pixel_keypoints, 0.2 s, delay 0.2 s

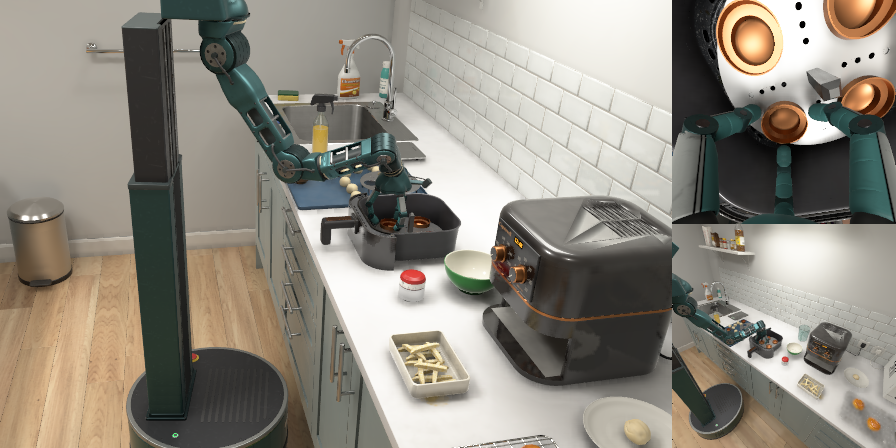R 151 -11 1917, -5 90 44, -57 34 -75, 61, tips 0 -38 152, 35 20 152, -34 19 152. Base. Camera 878, 5 -90 -44

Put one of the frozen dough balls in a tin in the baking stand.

R554392496559446498542460495t500499500i499500500m499500500 B500500500
